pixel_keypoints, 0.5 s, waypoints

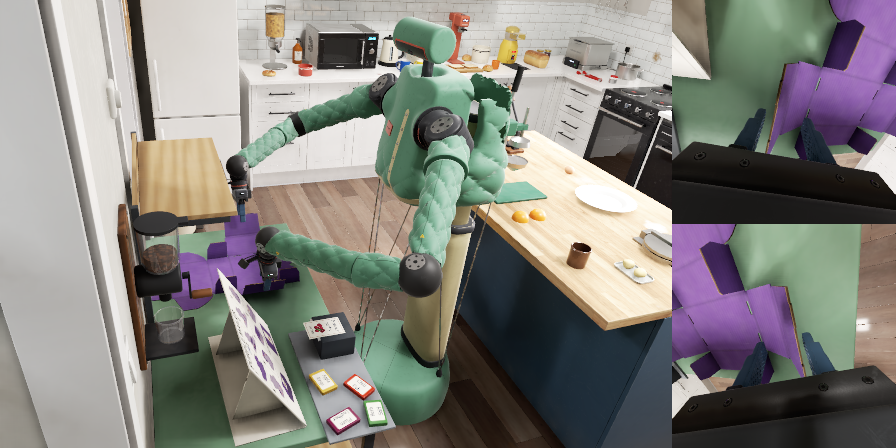R -380 -26 2130, 4 97 24, -32 -21 92, 50. L -240 189 1778, -17 66 73, -28 -74 61, 50. Base. Camera 1194, 6 -86 -51

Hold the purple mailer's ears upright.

R374450482385495487384488488 L464543522449566514453590512 B500500500
